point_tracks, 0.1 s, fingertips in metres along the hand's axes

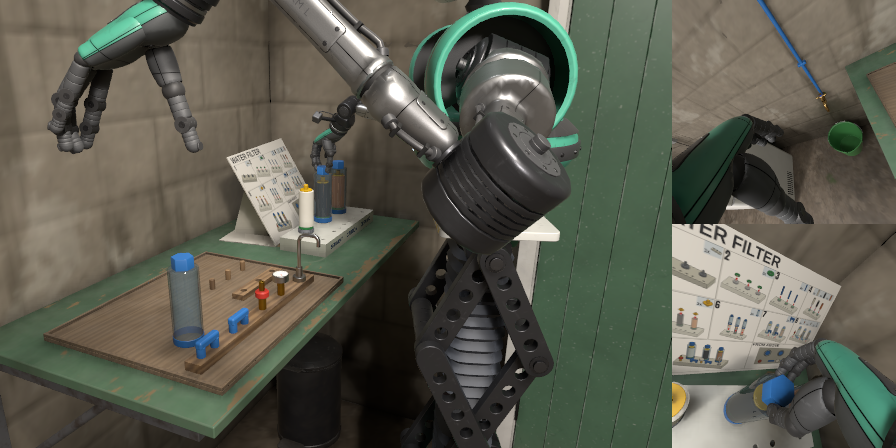R -40 -178 1642, -2 95 30, -60 -25 76, 32, tips 16 24 124, 24 71 125, 7 70 125, -10 40 59, -21 40 53. L -205 -87 534, -1 95 30, 100 3 -7, 96, tips 15 12 123, 21 -106 124, 4 -106 125, -13 -107 122, -28 -104 102. Base. Camera 542, 1 -95 -30
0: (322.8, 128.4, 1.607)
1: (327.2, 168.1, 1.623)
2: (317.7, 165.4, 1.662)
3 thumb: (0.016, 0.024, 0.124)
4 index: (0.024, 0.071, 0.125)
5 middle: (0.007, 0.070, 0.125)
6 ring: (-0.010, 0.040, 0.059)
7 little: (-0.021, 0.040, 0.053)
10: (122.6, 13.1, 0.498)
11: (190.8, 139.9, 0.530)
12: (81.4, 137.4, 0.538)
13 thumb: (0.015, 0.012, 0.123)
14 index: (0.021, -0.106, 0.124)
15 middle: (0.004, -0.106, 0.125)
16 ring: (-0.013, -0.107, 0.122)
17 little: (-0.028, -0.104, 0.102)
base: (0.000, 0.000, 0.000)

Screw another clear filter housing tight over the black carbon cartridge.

0: (322.8, 128.1, 1.607)
1: (323.3, 167.6, 1.625)
2: (321.5, 165.3, 1.660)
3 thumb: (0.017, 0.042, 0.119)
4 index: (0.022, 0.059, 0.122)
5 middle: (0.006, 0.059, 0.121)
6 ring: (-0.010, 0.041, 0.058)
10: (123.0, 13.1, 0.498)
11: (191.2, 139.8, 0.530)
12: (81.8, 137.3, 0.538)
